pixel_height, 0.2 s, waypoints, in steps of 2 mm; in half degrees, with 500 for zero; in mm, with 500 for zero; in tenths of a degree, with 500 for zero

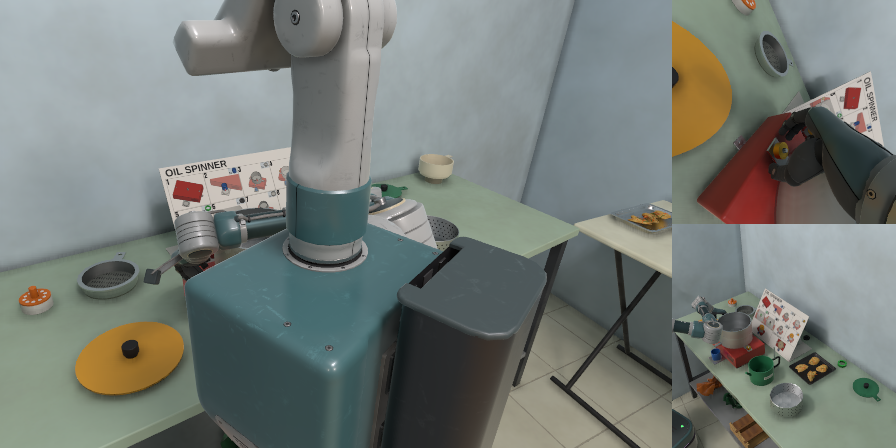R -268 601 832, 25 93 27, -74 1 68, 47, tips 15 16 124, 23 78 125, 6 77 125, -10 39 64, -22 40 58. Base. Camera 1488, 3 46 89, 100 -6 0

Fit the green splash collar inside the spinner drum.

R196277452500500500499t500500500i500501500m500500500r500501502l501500501 B500500500
